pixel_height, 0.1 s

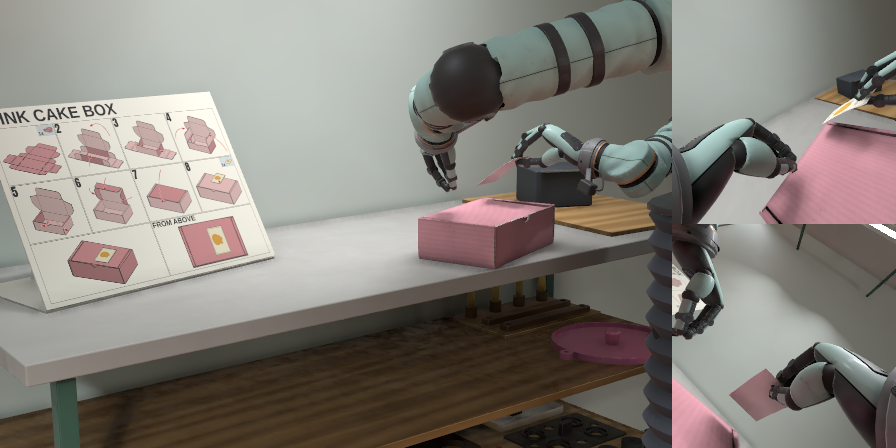R 305 239 1734, -69 46 56, -36 -89 29, 0, tips 13 33 104, 18 42 105, 4 42 105. L 181 266 1654, 38 87 31, 42 14 -90, 0, tips 13 -37 105, 18 -45 105, 3 -42 105. Base. Camera 385, 0 20 98, 100 2 0

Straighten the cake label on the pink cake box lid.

R511163140499494500500t500505498i500495498m500498499 L451181120500501500501t500497499i499503499m500501500 B500500500
